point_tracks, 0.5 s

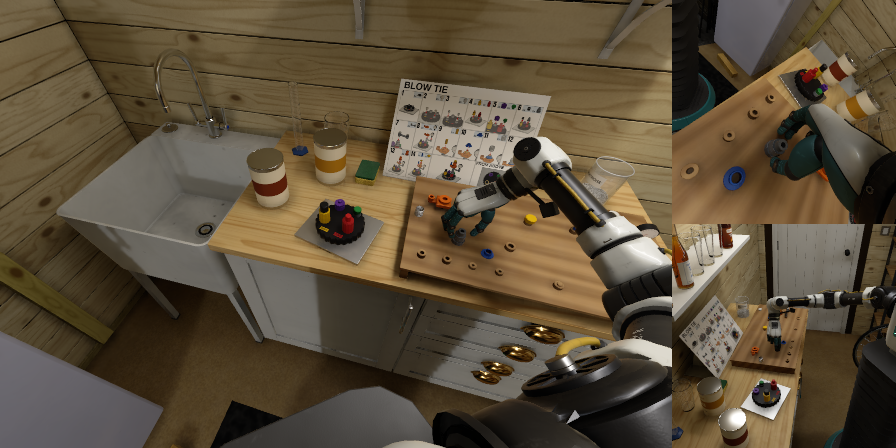R 313 18 731, 0 67 75, -100 -5 5, 38, tips 15 20 124, 24 74 126, 6 74 126, -10 40 67, -21 39 59. Base. Head -21 48. Camera 1548, 0 -67 -75
0: (479.5, 194.5, 0.642)
1: (474.0, 231.0, 0.730)
2: (450.0, 229.8, 0.732)
3: (0.015, 0.020, 0.124)
4: (0.024, 0.074, 0.126)
5: (0.006, 0.074, 0.126)
6: (-0.010, 0.040, 0.067)
7: (-0.021, 0.039, 0.059)
base: (0.000, 0.000, 0.000)
head: (-0.367, 0.839)

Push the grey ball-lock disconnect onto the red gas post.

0: (477.8, 198.0, 0.649)
1: (468.3, 233.4, 0.738)
2: (453.0, 232.6, 0.740)
3: (0.015, 0.030, 0.124)
4: (0.024, 0.060, 0.126)
5: (0.006, 0.062, 0.126)
7: (-0.021, 0.040, 0.059)
